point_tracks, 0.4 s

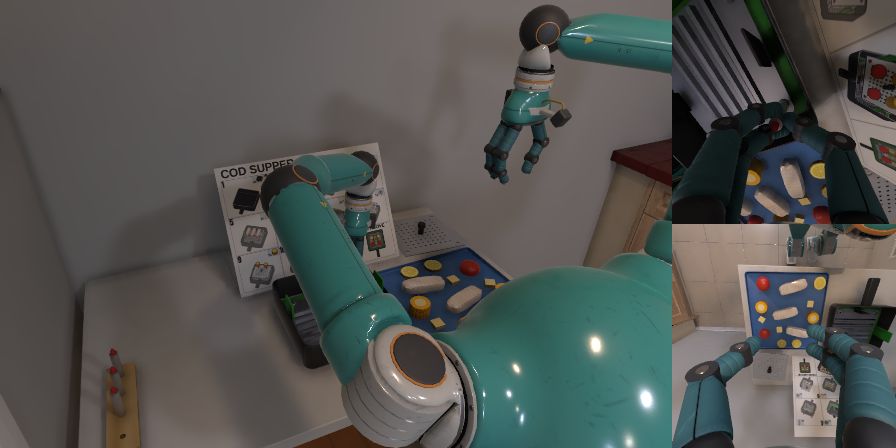R 321 -99 848, -1 86 52, -88 24 -40, 50, tips 0 -34 146, 12 33 147, -12 33 147. L 38 96 1077, -6 90 42, 10 -42 90, 0, tips 0 7 144, 12 -10 146, -12 1 142. Base. Camera 712, 0 -86 -52
0: (527.2, 102.3, 0.786)
1: (526.7, 164.5, 0.862)
2: (498.4, 171.9, 0.834)
3: (0.000, -0.034, 0.146)
4: (0.012, 0.033, 0.147)
5: (-0.012, 0.033, 0.147)
10: (355.8, 217.1, 1.026)
11: (352.0, 262.6, 1.086)
12: (351.4, 266.9, 1.068)
13: (0.000, 0.007, 0.144)
14: (0.012, -0.010, 0.146)
15: (-0.012, 0.001, 0.142)
base: (0.000, 0.000, 0.000)

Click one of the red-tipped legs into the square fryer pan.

0: (527.2, 102.4, 0.786)
1: (526.7, 164.5, 0.862)
2: (498.3, 172.0, 0.834)
10: (354.8, 219.2, 1.031)
11: (351.1, 264.4, 1.091)
12: (350.5, 268.8, 1.072)
13: (0.000, -0.007, 0.136)
14: (0.012, 0.004, 0.140)
15: (-0.012, 0.005, 0.140)
